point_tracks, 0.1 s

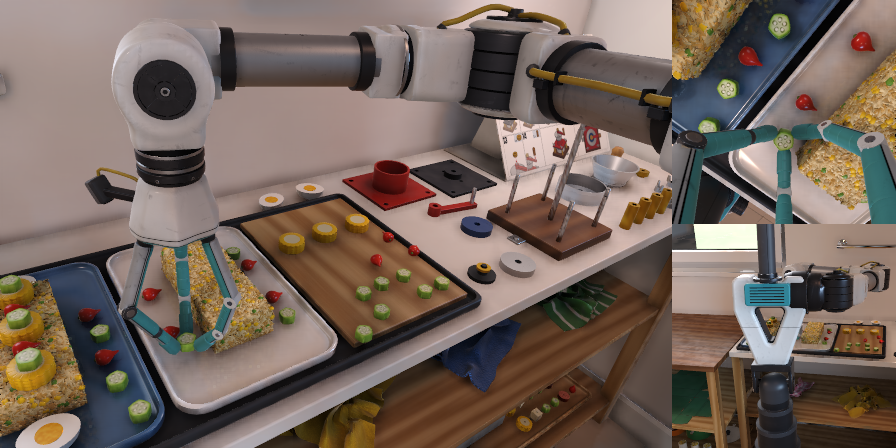R -168 128 571, -9 86 51, 70 -31 64, 17, tips 0 -14 199, 13 8 199, -13 8 199. Camera 458, 9 -86 -51
0: (177.6, 247.8, 0.510)
1: (170.1, 344.8, 0.559)
2: (199.7, 329.9, 0.583)
3: (0.000, -0.014, 0.199)
4: (0.013, 0.008, 0.199)
5: (-0.013, 0.008, 0.199)

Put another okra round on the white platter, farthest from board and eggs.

0: (179.3, 262.9, 0.519)
1: (177.5, 353.7, 0.573)
2: (194.9, 344.6, 0.587)
3: (0.000, -0.012, 0.199)
4: (0.010, 0.006, 0.199)
5: (-0.012, 0.007, 0.199)
